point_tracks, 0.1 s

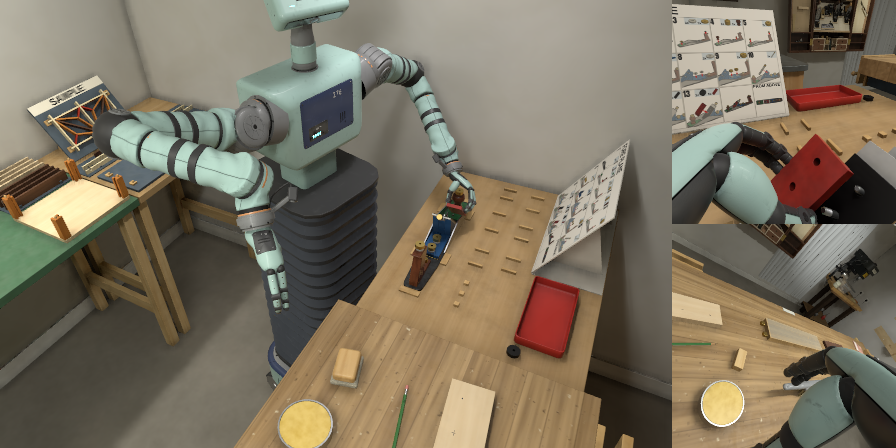R -105 113 914, 5 77 63, 28 60 -75, 81, tips 13 -10 103, 18 89 104, 3 90 105. L 385 -53 1608, -30 95 -3, -88 -27 39, 43, tips 12 -11 105, 20 -67 105, 5 -67 106. Base. Camera 1081, -5 -77 -63
0: (267.5, 235.2, 0.838)
1: (271.4, 267.0, 0.951)
2: (282.1, 305.7, 0.876)
3: (0.013, -0.010, 0.103)
4: (0.018, 0.089, 0.104)
5: (0.003, 0.090, 0.105)
10: (467.5, 170.2, 1.611)
11: (446.8, 203.7, 1.620)
12: (466.1, 208.7, 1.596)
13: (0.012, -0.011, 0.105)
14: (0.020, -0.067, 0.105)
15: (0.005, -0.067, 0.106)
base: (0.000, 0.000, 0.000)

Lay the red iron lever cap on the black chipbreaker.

0: (267.8, 235.3, 0.838)
1: (271.7, 267.2, 0.951)
2: (282.3, 305.8, 0.876)
10: (467.2, 170.6, 1.611)
11: (449.1, 204.7, 1.617)
12: (463.9, 208.5, 1.598)
13: (0.015, -0.030, 0.102)
14: (0.019, -0.057, 0.104)
15: (0.005, -0.058, 0.103)
